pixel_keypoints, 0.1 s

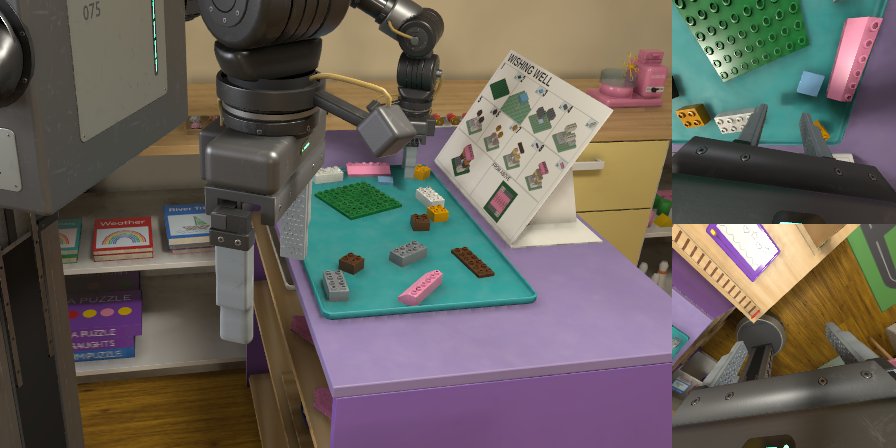R -49 40 556, -5 89 45, -26 42 -87, 110. L 151 -118 1605, -5 89 45, -1 -45 89, 46. Base. Camera 1437, 5 -89 -45

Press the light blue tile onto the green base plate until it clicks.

L574330500569404500569421500 B500500500
